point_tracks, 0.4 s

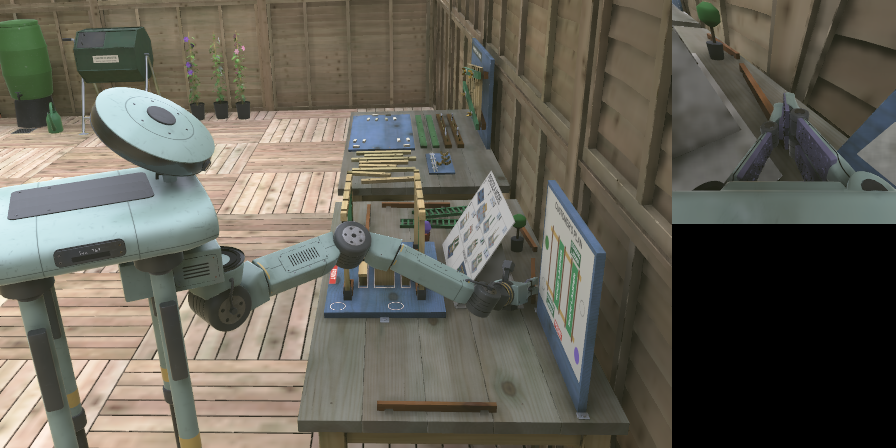R 542 171 1875, 71 -8 70, 71 8 -70, 0. Base. Camera 962, -4 -92 -39
0: (508.0, 291.1, 1.790)
1: (527.7, 284.2, 1.882)
2: (534.2, 285.3, 1.868)
base: (0.000, 0.000, 0.000)

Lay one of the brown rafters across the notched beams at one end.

0: (506.8, 293.7, 1.792)
1: (526.8, 286.8, 1.883)
2: (533.4, 287.8, 1.868)
